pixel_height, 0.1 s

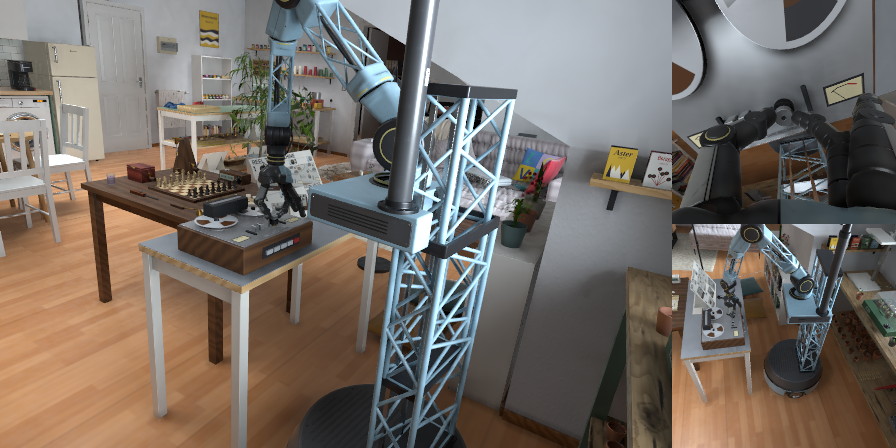R -180 484 1475, 0 100 0, 84 0 55, 19, tips 0 -22 175, 30 103 173, 0 20 176, -30 99 175. Base. Camera 630, 3 33 95, 100 -8 0

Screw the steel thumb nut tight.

R274212147501530499485t500533483i500505497m500452470r500500500 B500500500
